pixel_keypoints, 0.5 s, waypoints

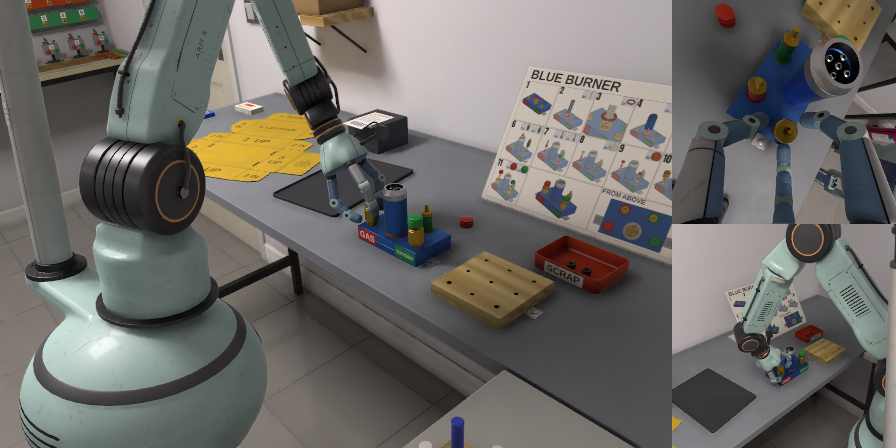R 64 -27 1083, 46 89 3, -70 38 -60, 41, tips 0 -29 146, 25 15 147, -25 14 146. Base. Camera 1404, -9 -88 -46

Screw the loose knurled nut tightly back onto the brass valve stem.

R503392500542469495524485504t500506500i494496500m505497500 B500500500
